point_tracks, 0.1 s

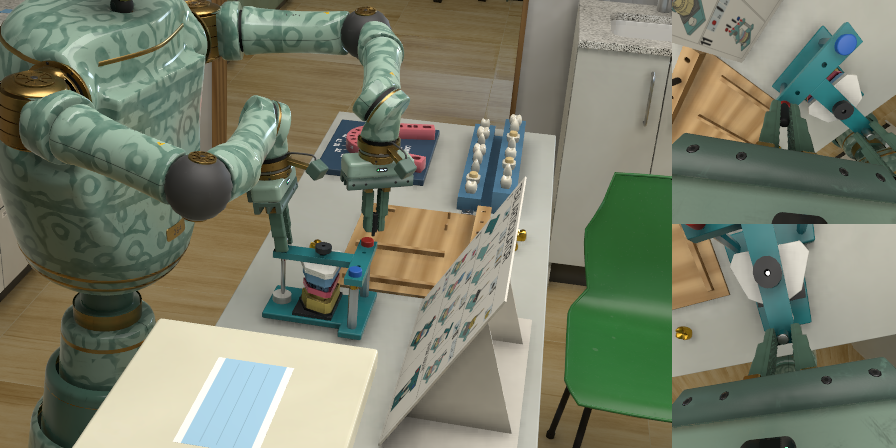R -88 28 1866, 13 91 40, -21 42 -88, 19. L 63 -1 1866, -4 90 44, -96 8 -26, 10. Base. Camera 974, 4 -90 -44
0: (271.6, 173.2, 1.818)
1: (285.3, 234.9, 1.883)
2: (279.5, 245.0, 1.849)
10: (377.1, 155.5, 1.814)
11: (364.1, 222.9, 1.862)
12: (381.5, 221.5, 1.870)
base: (0.000, 0.000, 0.000)

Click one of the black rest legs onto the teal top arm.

0: (271.7, 173.3, 1.818)
1: (285.4, 235.0, 1.883)
2: (279.6, 245.1, 1.849)
10: (365.7, 166.6, 1.808)
11: (356.1, 233.8, 1.857)
12: (367.4, 232.6, 1.863)
